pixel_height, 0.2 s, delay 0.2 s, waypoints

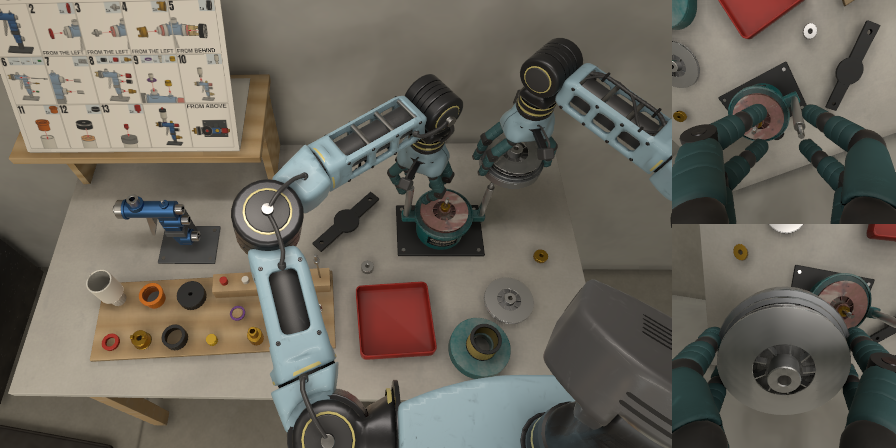R 296 788 580, 0 100 0, -99 0 -15, 104, tips 20 -60 132, 19 61 132, -19 60 132, -19 -60 132. L 119 808 533, 0 100 0, -88 0 48, 30, tips 18 23 131, 19 -23 131, -19 -23 131, -19 23 131. Base. Camera 1032, -4 87 49, 100 4 0

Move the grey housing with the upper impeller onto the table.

R542170175500403499486t497521503i502467503m502467503r502533503 L457182177500549500501t500500500i500500500m500500500r500500500 B500500500
